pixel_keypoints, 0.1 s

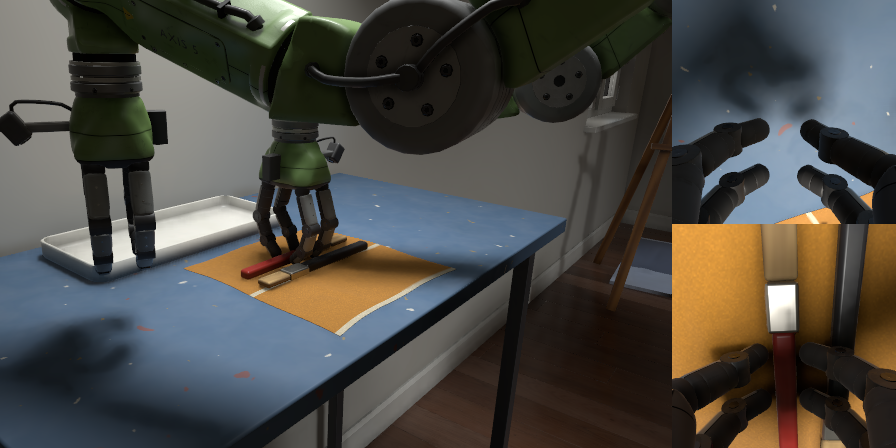R -56 33 789, -3 95 30, 77 21 -60, 21, tips 18 -18 147, 18 19 147, -18 19 147, -18 -17 147. L -208 26 562, -3 95 30, -41 -28 87, 21, tips 18 19 147, 18 -18 147, -18 -18 147, -18 18 147. Base. Camera 1148, 3 -95 -30

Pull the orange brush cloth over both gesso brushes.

R458402500446526501470538498t500500500i500500500m500500500r500500500 L281355513289527515294549509t500500500i500500500m500500500r500500500 B500500500
